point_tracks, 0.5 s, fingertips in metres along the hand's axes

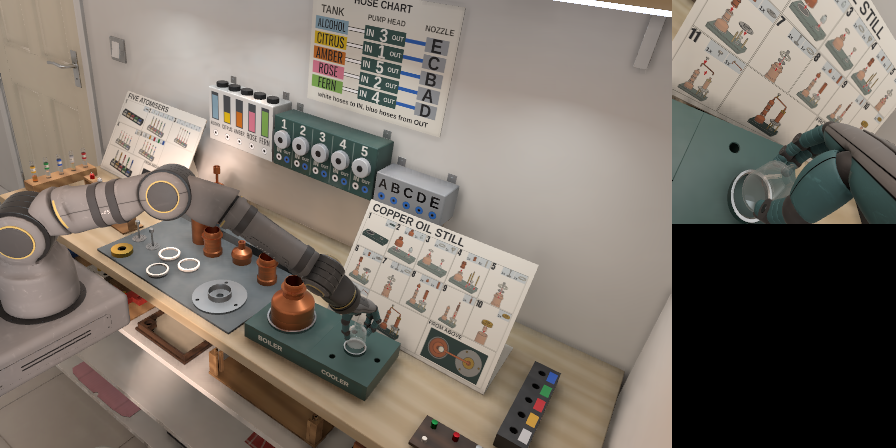R 47 232 1099, -9 86 50, 87 -18 46, 34, tips 13 15 104, 20 61 105, 6 61 105. Base. Camera 1590, 9 -87 -49
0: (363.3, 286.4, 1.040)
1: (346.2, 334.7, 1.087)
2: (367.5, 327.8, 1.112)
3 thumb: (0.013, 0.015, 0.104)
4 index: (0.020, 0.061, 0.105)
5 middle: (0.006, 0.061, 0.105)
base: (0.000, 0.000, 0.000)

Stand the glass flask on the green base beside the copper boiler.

0: (362.9, 291.9, 1.044)
1: (348.6, 338.2, 1.096)
2: (364.1, 333.1, 1.114)
3 thumb: (0.014, 0.029, 0.102)
4 index: (0.019, 0.053, 0.104)
5 middle: (0.006, 0.054, 0.103)
